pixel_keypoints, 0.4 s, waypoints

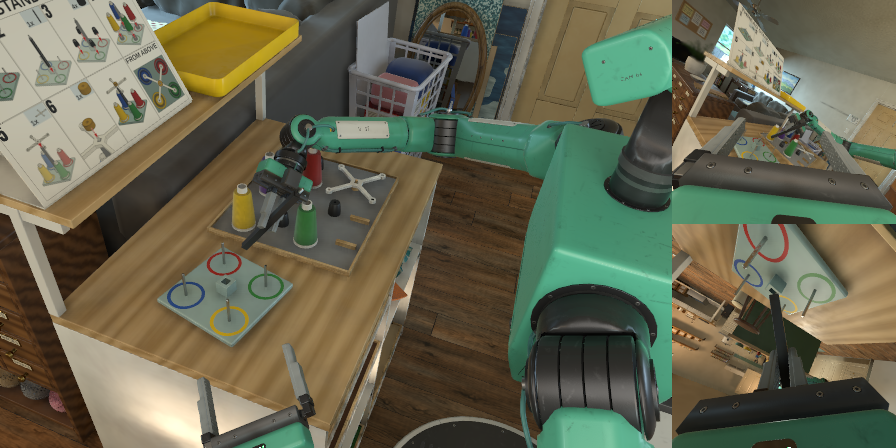R -135 1 1087, -28 91 -30, 78 40 48, 13. L -117 194 718, -30 -76 57, 93 -38 -2, 110. Base. Camera 865, 7 -77 -64

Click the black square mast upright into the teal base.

R433435477400508484410515469 L431852501 B500500499
